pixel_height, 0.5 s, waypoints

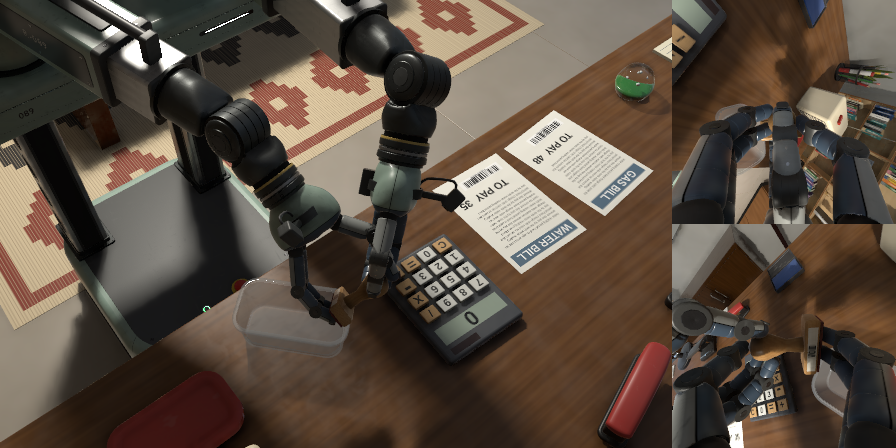R 22 704 440, 58 61 -53, -81 52 -29, 75, tips 0 -48 146, 12 44 147, -12 44 147. L 44 689 446, -19 74 -64, -15 -67 -73, 22, tips 0 20 145, 12 -19 147, -12 -19 147. Camera 859, -1 79 61, 100 1 0

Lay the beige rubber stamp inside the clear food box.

R357289156500500500483t500516499i500487499m500487499 L376279171500500500510t500506501i500494500m500494500
